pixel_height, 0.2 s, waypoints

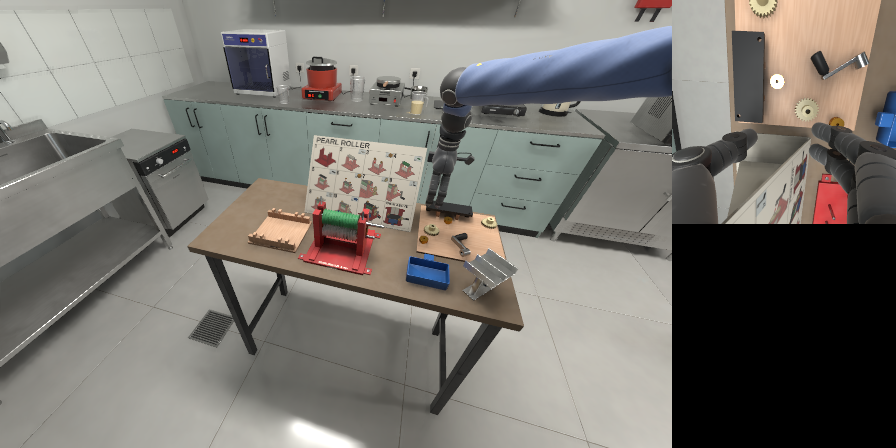R 340 510 788, 1 100 5, -29 5 -95, 69, tips 0 -46 176, 15 45 178, -15 45 178. Base. Head 2 39. Camera 649, 0 63 77, 100 0 0

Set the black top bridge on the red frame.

R441192121496501500501t500499501i500500500m500500500 B500500500
